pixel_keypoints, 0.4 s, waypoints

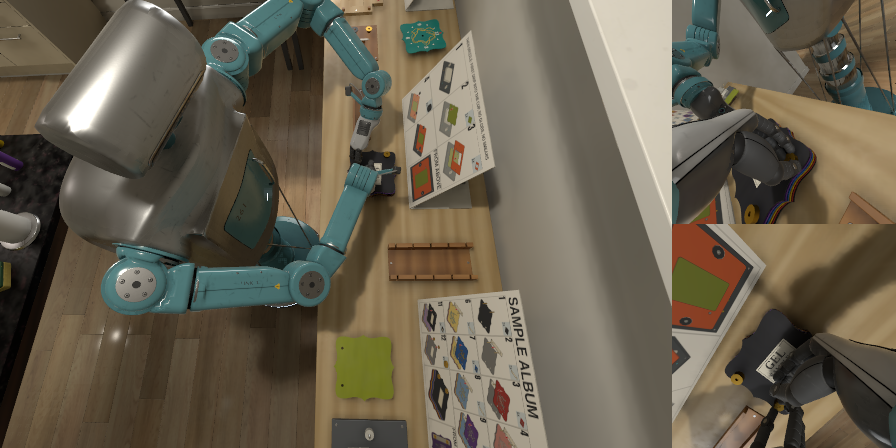R 109 -180 937, 17 -74 65, 0 66 75, 4, tips 15 37 125, 21 57 125, 4 57 125. L 75 -230 976, 7 31 95, 34 -90 27, 11, tips 19 -34 124, 24 -61 125, 6 -60 125. Base. Camera 1718, -6 -32 -95

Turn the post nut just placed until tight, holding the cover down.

R530455516534410509533422516t500499500i500500500m499516503 L523362506526393502519397509t498481493i499508498m500509497 B500500500
